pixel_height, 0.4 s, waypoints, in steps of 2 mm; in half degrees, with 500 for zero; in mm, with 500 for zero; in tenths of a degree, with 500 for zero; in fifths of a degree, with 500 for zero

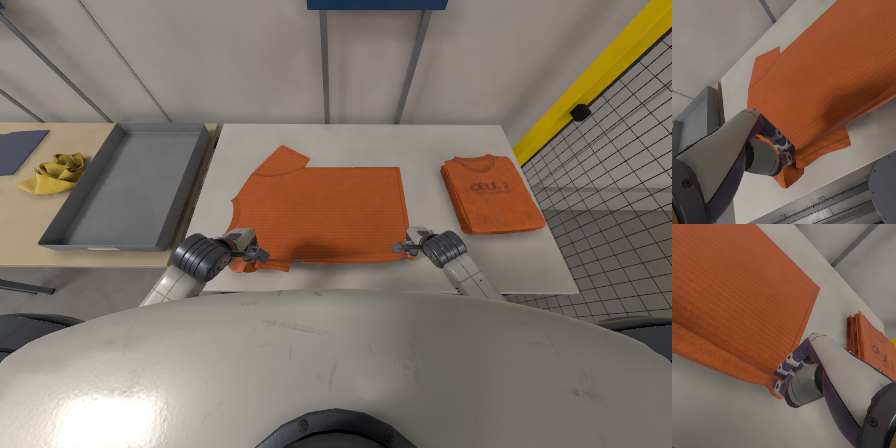R 242 707 262, 1 99 -14, 0 14 99, 0, tips 15 31 124, 21 47 124, 3 46 125, -12 47 122, -28 49 109. L -233 609 209, 0 99 -15, -1 -15 -99, 0, tips 15 -37 125, 22 -50 126, 8 -50 126, -12 -47 122, -28 -50 109. Base. Head 0 63. Camera 1578, 0 89 45, 100 0 0

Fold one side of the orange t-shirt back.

R407246437492500500501t504533486i498482491m503491495r500501500l500501500 L256232490492500500500t504463481i496521490m497511494r500500500l500499500 E500499
